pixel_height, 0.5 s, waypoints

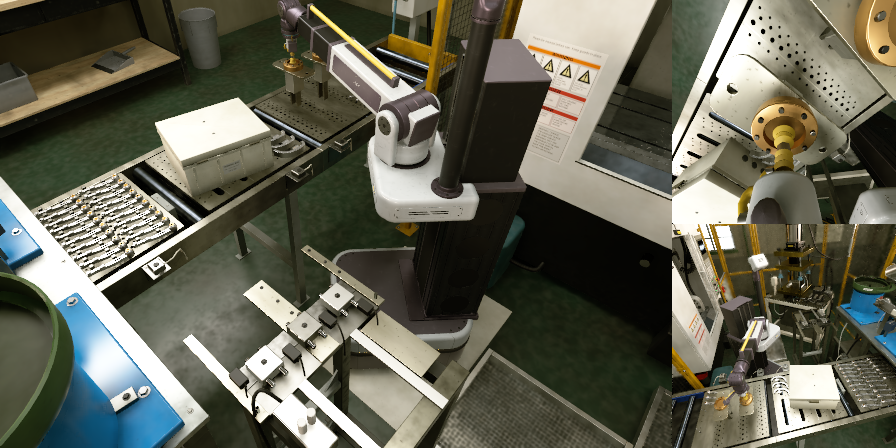R -167 742 1612, 0 100 0, 98 0 18, 0. Camera 928, 0 71 71, 100 0 0

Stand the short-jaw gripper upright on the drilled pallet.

R294065170500500500500
